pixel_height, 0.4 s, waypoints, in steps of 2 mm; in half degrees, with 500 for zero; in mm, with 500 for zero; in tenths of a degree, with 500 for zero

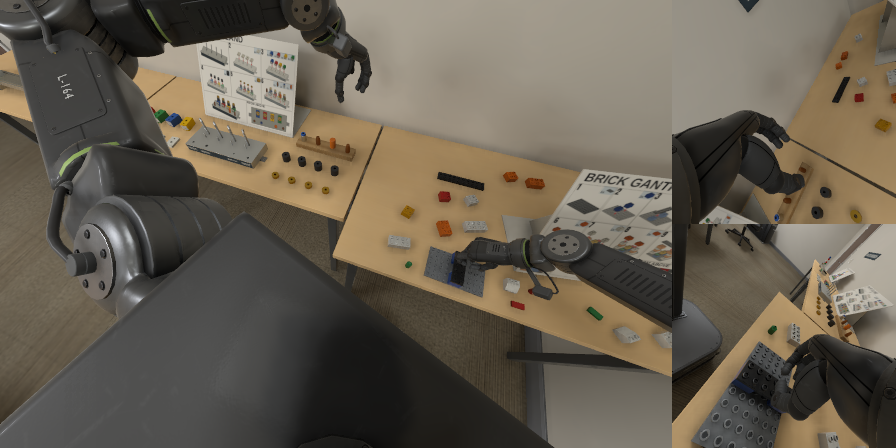R 345 570 186, 0 100 -1, -89 0 46, 2, tips 14 29 91, 16 50 92, 5 37 59, -8 34 53, -18 33 48. L 33 291 485, 0 100 0, -74 0 -67, 45, tips 12 -10 104, 20 -68 105, 5 -68 105, -8 -34 55, -18 -33 50. Base. Camera 1416, 0 88 48, 100 0 0

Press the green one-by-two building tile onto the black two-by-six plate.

R503273430497554501515t500490499i499510499m500500504r500500502l500500501 L350091563500500500501t500500500i500500500m500500500l501500500 B500500500
